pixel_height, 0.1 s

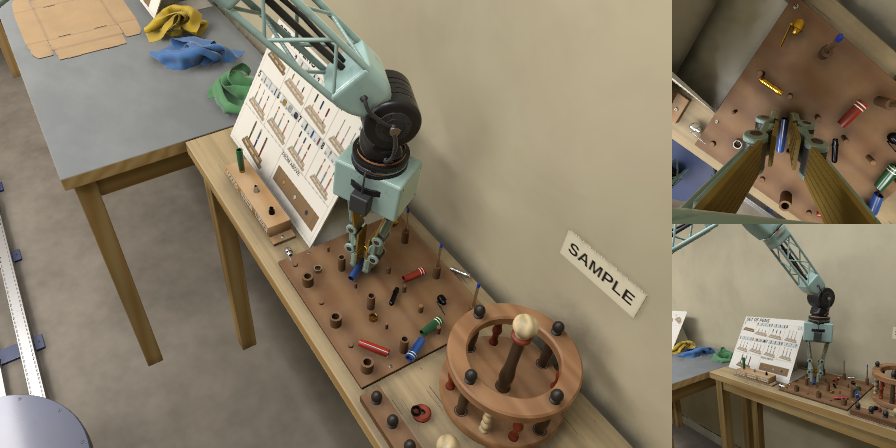R 49 837 747, -7 100 4, 86 8 -51, 13. Camera 869, 0 71 71, 100 0 0

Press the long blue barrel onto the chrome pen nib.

R362245060502500499487
